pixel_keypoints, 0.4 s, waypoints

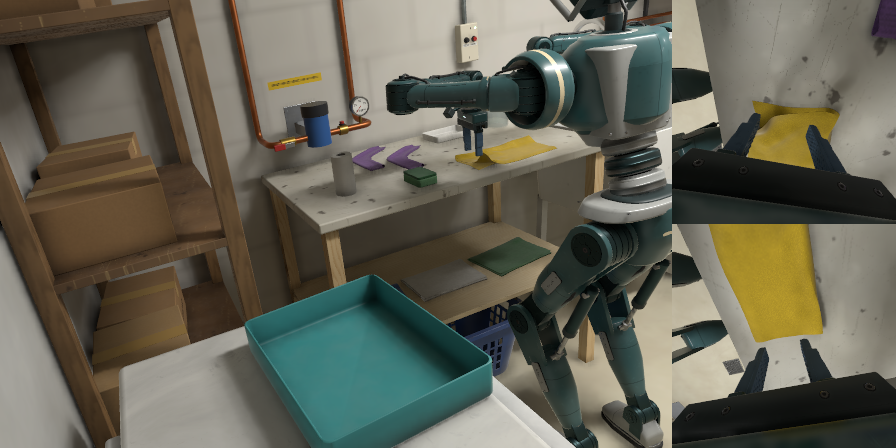R 655 -356 1686, 13 92 37, -36 -31 88, 45. L 427 -232 1618, 15 91 39, -22 -35 91, 64. Base. Camera 1390, -14 -92 -38

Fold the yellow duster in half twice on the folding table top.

R700279500 L636304495631360489644365502 B500500500
